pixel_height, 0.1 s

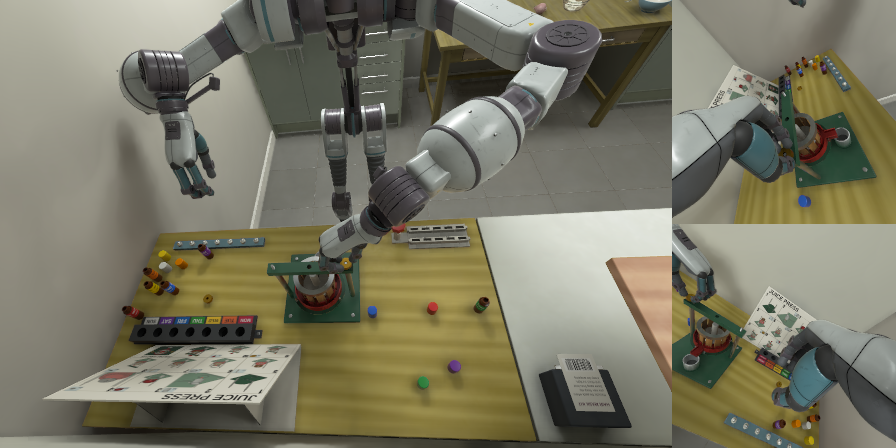R -394 531 515, 0 100 -3, -2 -3 -100, 41, tips 21 27 153, 34 89 154, 9 88 155. L -60 659 336, 0 100 -1, 97 0 24, 15, tips 24 -39 153, 33 -74 153, 8 -76 154. Base. Camera 899, -10 82 56, 99 13 0

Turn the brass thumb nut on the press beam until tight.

R206181367500500500499t500500500i500500500m500500500 L344261238501528500487t499499499i500500500m500500500 B500500500
